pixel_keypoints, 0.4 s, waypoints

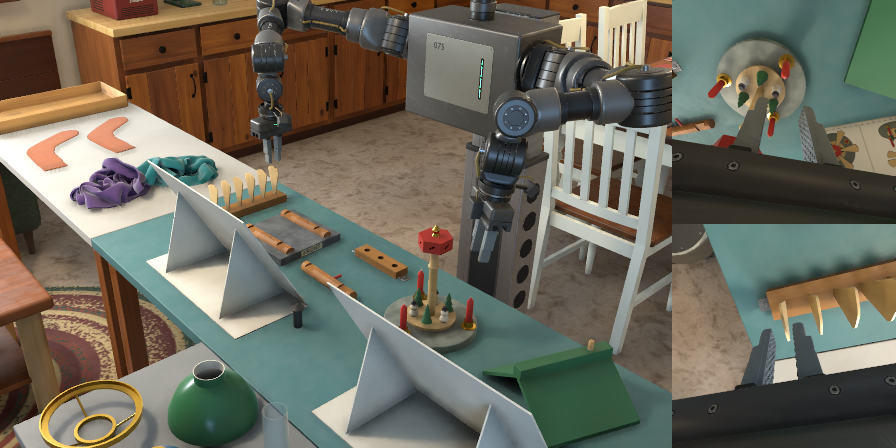R -179 -190 2046, 1 89 46, -77 30 -56, 20. L 289 53 1432, -13 88 45, 17 47 -87, 34. Base. Camera 912, -1 -89 -46

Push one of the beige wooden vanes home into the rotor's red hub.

R435340500442397500431402500 L633396481634489483618472480 B500500500
